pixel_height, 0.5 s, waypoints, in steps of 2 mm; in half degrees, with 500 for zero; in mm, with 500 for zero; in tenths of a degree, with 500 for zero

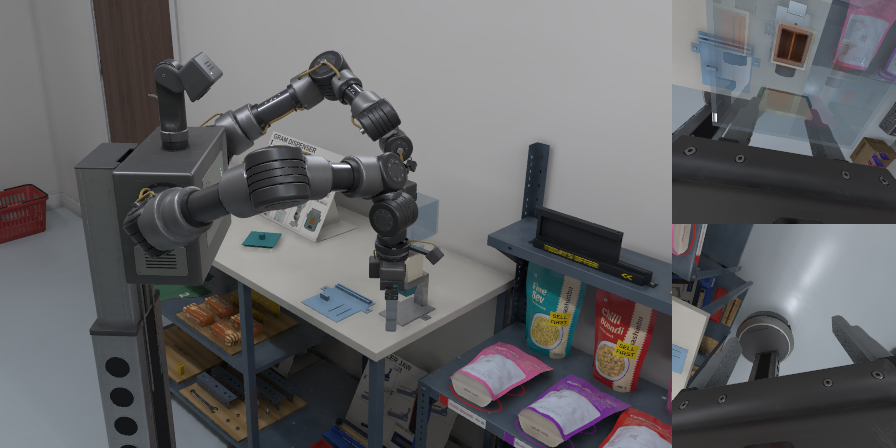R 108 749 1286, 0 100 0, -6 0 -100, 110. L 145 746 1714, 0 100 0, 67 -1 -74, 55. Base. Camera 1854, 0 40 92, 100 0 0

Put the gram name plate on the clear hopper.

R390308553 L392223553500500501517
